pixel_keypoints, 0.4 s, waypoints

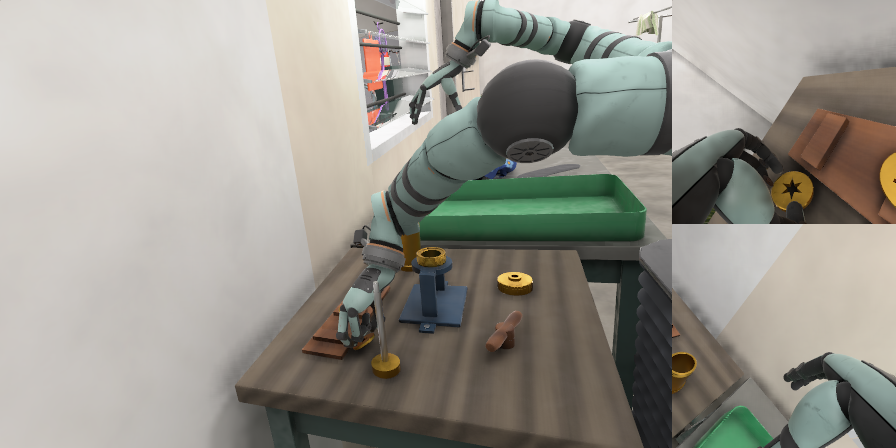R 221 -232 925, 14 94 31, -95 4 32, 81, tips 13 -10 103, 18 89 104, 3 90 105. L 43 178 655, 13 94 32, 64 -32 69, 20, tips 13 -16 90, 14 -61 91, 5 -37 59. Camera 391, -14 -94 -31

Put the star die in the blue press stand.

R597251500625335500578343500 L494555528510651522497667530t501498500i501504500m500500503
